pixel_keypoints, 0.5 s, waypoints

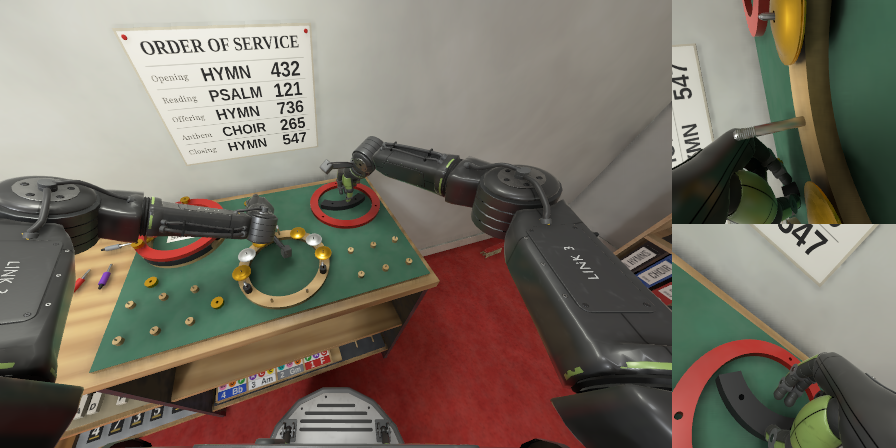R 32 -97 731, -1 69 72, -30 -69 66, 28, tips 15 25 124, 23 68 125, 6 68 125, -10 40 66, -21 39 60. L -269 -16 697, -76 19 62, -37 66 -65, 4, tips 16 -33 125, 16 -59 126, 7 -45 63, -10 -43 56, -22 -42 51. Base. Head 0 46. Camera 518, 0 -70 -72

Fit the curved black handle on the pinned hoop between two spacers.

R510406500510460505506449496t500500500i500500500r500500500l499500500 L435478500409497493417485507t500510500i499490500m500500505r500502505l500501504 B500500500
